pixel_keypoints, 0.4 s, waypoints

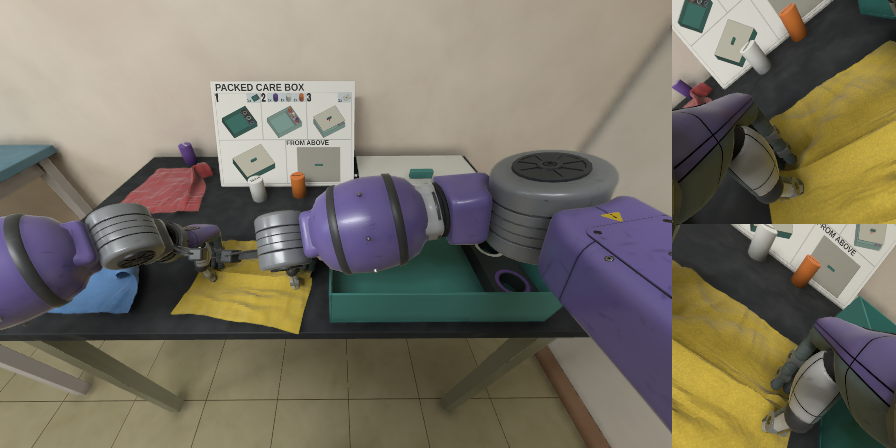R -80 95 527, 0 73 68, 4 -68 73, 29, tips 15 4 124, 21 46 124, 4 51 125, -12 47 122. L -258 89 532, 0 73 68, -4 68 -73, 17, tips 16 -17 124, 21 -48 125, 4 -50 126, -12 -47 122. Base. Head 0 42. Camera 439, 0 -74 -67

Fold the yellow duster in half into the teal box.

R456505505462571523463557487t501525498i499495498m500496498r500500500 L361500504380565515383554492t501473494i499512495m501507497r500500500 B500500500 E500499
